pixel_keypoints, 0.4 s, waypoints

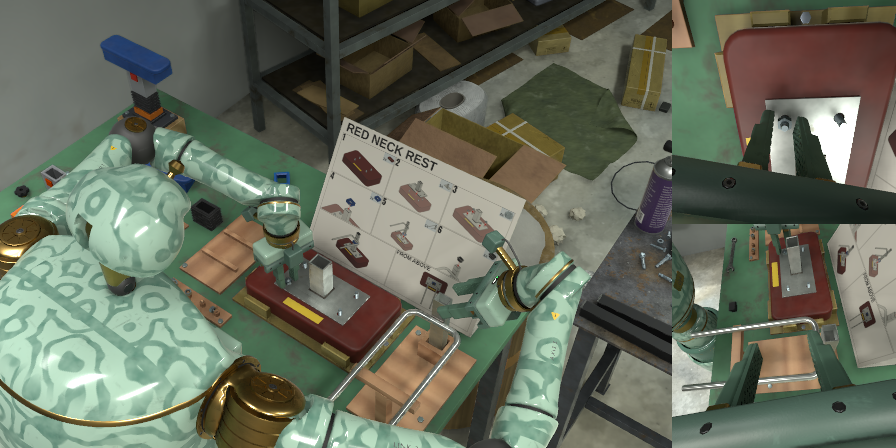R 193 126 1317, -61 19 77, 54 -61 58, 47. L -98 108 1609, 3 69 72, 80 -45 40, 21. Base. Camera 1298, -2 -70 -72

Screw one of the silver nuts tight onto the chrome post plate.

R672598500 L446518501458569502444588499 B500500500
